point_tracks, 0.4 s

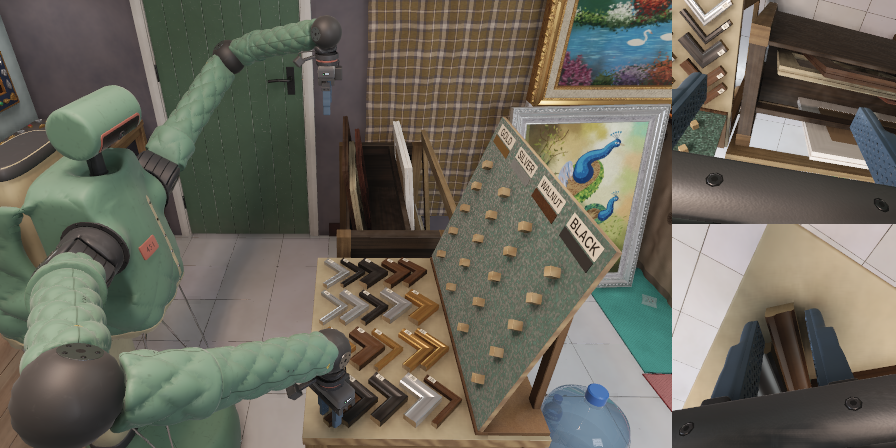R -13 433 1046, 0 85 53, -66 -39 63, 33. L -26 -367 1417, 1 84 54, 2 -54 84, 110. Base. Camera 1689, -1 -84 -54
0: (328.9, 378.6, 0.983)
1: (337.2, 421.8, 1.029)
2: (321.9, 406.5, 1.063)
10: (325.9, 63.3, 1.352)
11: (327.3, 97.0, 1.471)
12: (325.7, 110.5, 1.362)
base: (0.000, 0.000, 0.000)

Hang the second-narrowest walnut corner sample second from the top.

0: (329.0, 381.2, 0.987)
1: (337.4, 424.1, 1.033)
2: (322.1, 408.8, 1.067)
base: (0.000, 0.000, -0.001)
